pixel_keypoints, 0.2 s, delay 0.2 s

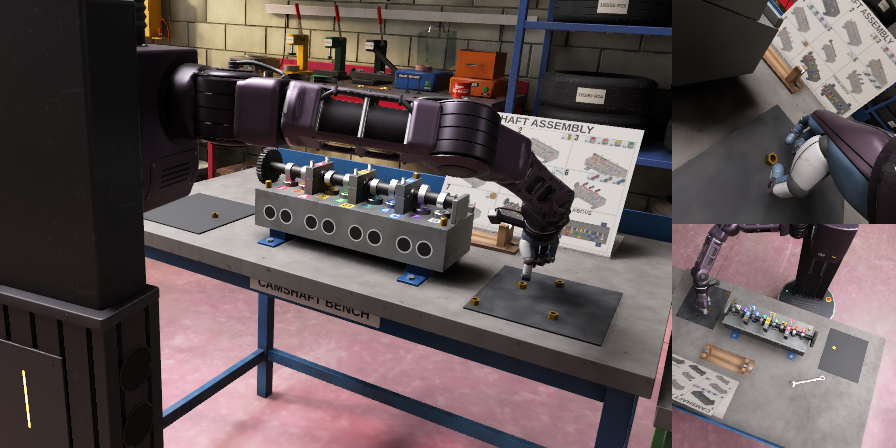R 343 95 1138, -5 95 31, 32 -28 91, 18, tips 14 18 91, 14 61 92, 6 37 62, -9 34 55, -18 33 50. Base. Camera 445, 5 -95 -31

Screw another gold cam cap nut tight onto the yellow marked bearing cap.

R695497506684595509685586503t501505500i501493500m500500500r500500500l501500500 B500500500
